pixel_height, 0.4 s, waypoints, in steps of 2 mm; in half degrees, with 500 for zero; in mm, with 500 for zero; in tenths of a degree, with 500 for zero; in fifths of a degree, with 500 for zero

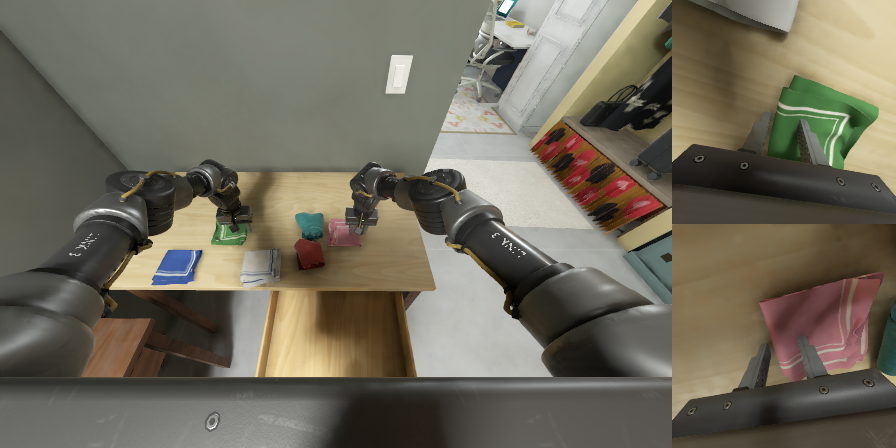R 84 705 515, -6 99 8, -100 -6 0, 40. L -363 705 518, -6 100 6, -99 -5 -13, 38. Base. Head 0 52. Camera 1503, 0 79 61, 100 0 0

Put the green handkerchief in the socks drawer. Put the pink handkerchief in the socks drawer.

R356231396500500500492 L242230396501500500494 B500500500
